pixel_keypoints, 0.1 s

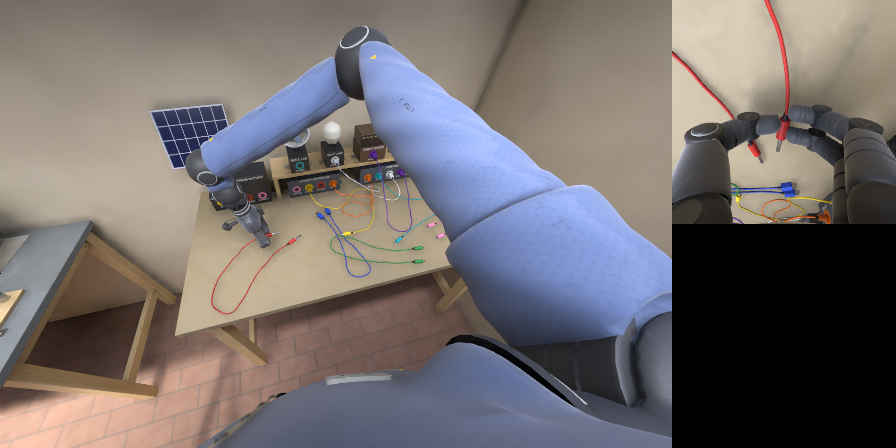R -269 49 855, 14 53 83, -45 -72 53, 6, tips 0 -15 158, 15 14 159, -15 13 160. Base. Head -15 49. Camera 1562, 0 -65 -76

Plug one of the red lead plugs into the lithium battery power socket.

R412484475427513483425509476t500503499i500498499m500497499 B500500500
